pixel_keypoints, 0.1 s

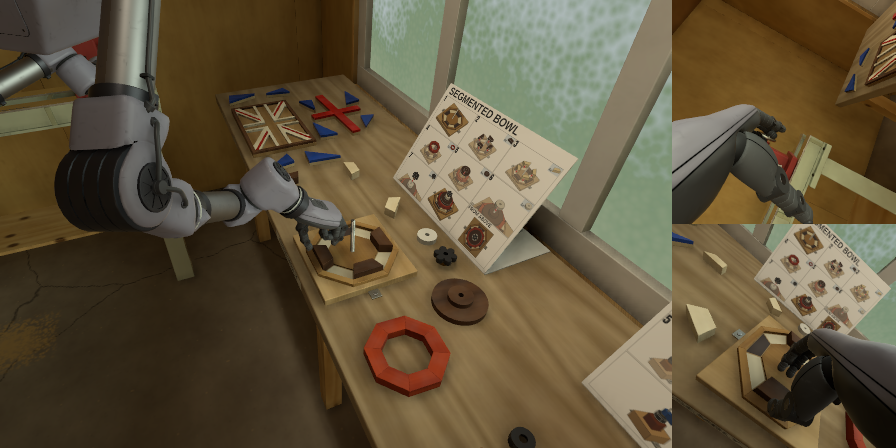R -34 38 911, 1 77 64, 90 -29 34, 40, tips 15 19 124, 23 75 125, 5 74 125, -12 42 58, -27 39 53. L -633 -385 1182, -36 26 90, -19 92 -35, 96, tips 15 12 123, 26 -105 124, 5 -106 125, -16 -106 122, -40 -102 103. Base. Camera 1461, -1 -77 -64

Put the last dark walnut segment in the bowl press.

R470432542461506532484488546t500497500i500503500m500503500r500498507l501498505 L274260500 B500500500
